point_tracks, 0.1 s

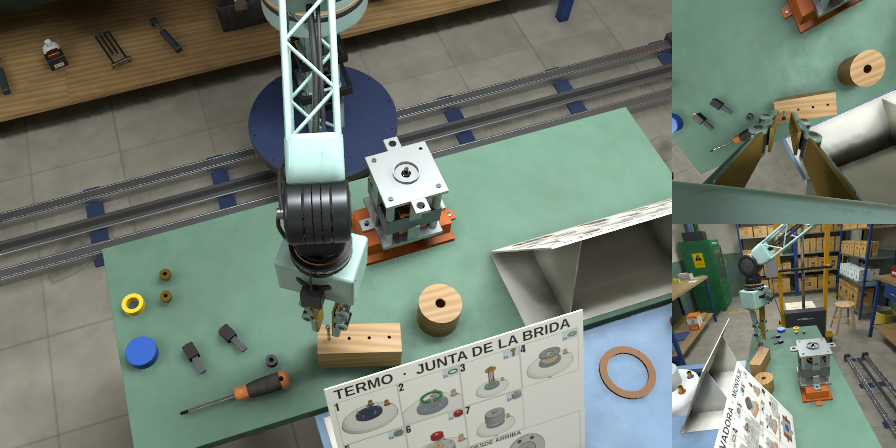R -14 164 1241, 3 53 85, 96 23 -18, 23. Base. Camera 1286, -3 -53 -85
0: (323.6, 287.0, 1.139)
1: (314.4, 316.1, 1.244)
2: (338.7, 322.5, 1.237)
base: (0.000, 0.000, 0.000)

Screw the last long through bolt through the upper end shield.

0: (323.9, 289.4, 1.148)
1: (314.7, 318.5, 1.253)
2: (338.9, 324.9, 1.245)
